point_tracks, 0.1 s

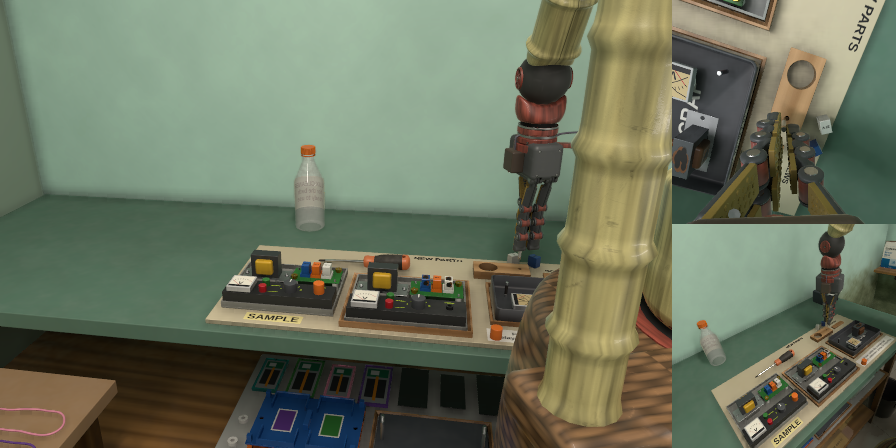R 332 26 1027, 1 93 37, -18 -37 91, 4. Base. Camera 1375, -1 -93 -37
0: (531.4, 172.5, 0.982)
1: (526.8, 240.6, 1.016)
2: (520.5, 235.4, 1.038)
base: (0.000, 0.000, 0.000)

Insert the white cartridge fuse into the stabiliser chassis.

0: (517.8, 171.6, 0.946)
1: (513.4, 242.0, 0.981)
2: (507.4, 237.3, 1.000)
